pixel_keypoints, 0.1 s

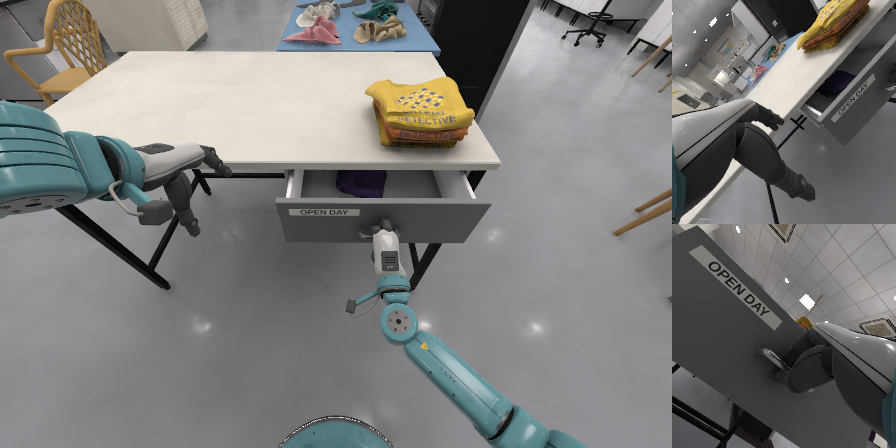R 99 17 602, 0 -37 93, 0 -93 -37, 0, tips 13 41 123, 21 46 123, 4 46 121. L -207 -43 408, 3 48 88, -18 87 -47, 96, tips 15 12 123, 21 -105 124, 4 -106 125. Base. Head 0 52. Camera 1169, 0 -62 -79

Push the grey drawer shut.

R547521533538496527539484527t506530485i498484491m501498499 L327376501t500500501i500499500m500500500 E500500
